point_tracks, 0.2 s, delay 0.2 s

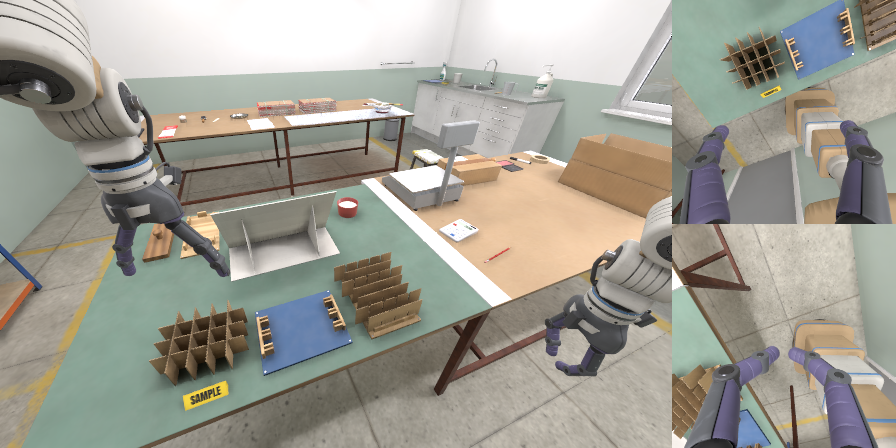R 422 253 487, 0 81 59, -3 59 -81, 10, tips 0 -13 146, 0 13 147. L -251 69 400, 0 81 58, 100 1 -1, 126, tips 0 75 146, 0 -74 147. Base. Head 1 36. Camera 705, 0 -81 -58
0: (594.6, 318.7, 0.416)
1: (551.8, 348.2, 0.499)
2: (562.2, 363.9, 0.475)
3: (0.000, -0.013, 0.146)
4: (0.000, 0.013, 0.147)
10: (139.8, 201.3, 0.330)
11: (220.6, 267.9, 0.399)
12: (127.6, 267.1, 0.400)
13: (0.000, 0.075, 0.146)
14: (0.000, -0.074, 0.147)
base: (0.000, 0.000, 0.000)
head: (0.013, 0.621)

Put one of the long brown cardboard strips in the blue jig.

0: (593.4, 317.9, 0.418)
1: (550.9, 347.3, 0.501)
2: (561.5, 363.2, 0.477)
3: (0.000, -0.014, 0.146)
4: (0.000, 0.013, 0.146)
10: (141.1, 200.9, 0.332)
11: (221.1, 267.3, 0.401)
12: (128.6, 266.5, 0.402)
base: (0.073, 0.004, 0.209)
